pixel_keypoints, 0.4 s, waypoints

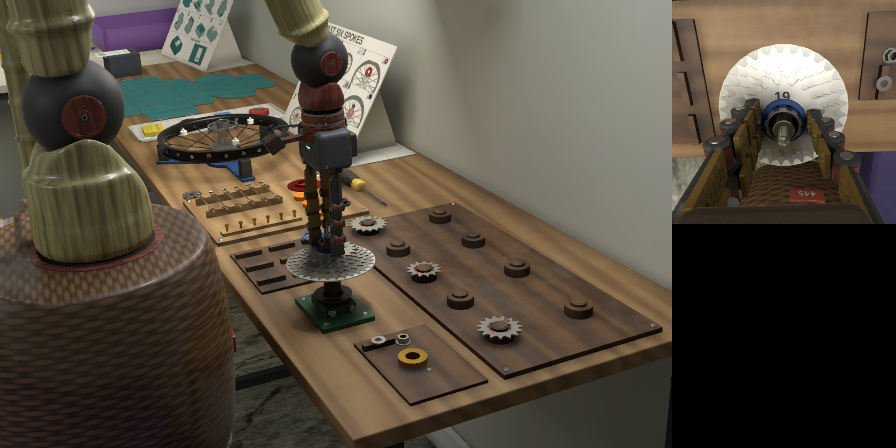R -9 20 1411, 5 93 37, 41 32 -85, 43. Camera 1487, -6 -92 -38

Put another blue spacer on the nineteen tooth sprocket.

R489409500483506505503531496
